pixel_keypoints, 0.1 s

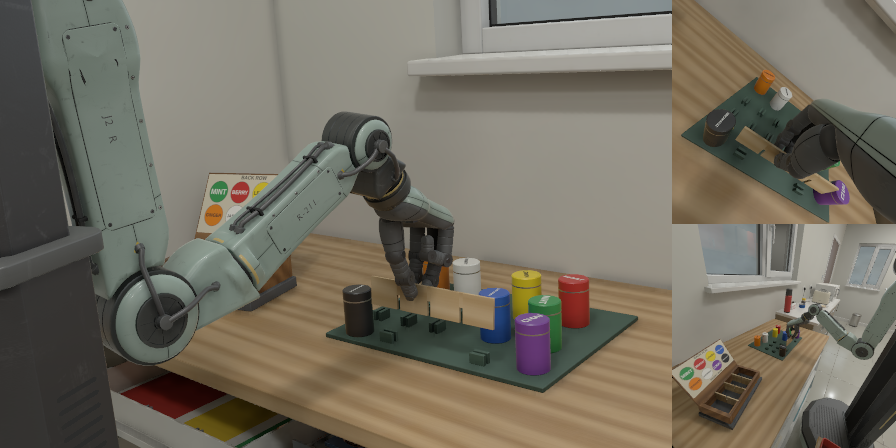R 113 90 1178, 8 97 23, 67 -23 71, 0, tips 19 47 148, 31 65 150, 9 65 149, -14 50 69. Base. Camera 1274, -8 -97 -23

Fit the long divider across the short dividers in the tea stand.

R571463500572587500580581500t502518493i498491497m498492495r500500499 B500500500
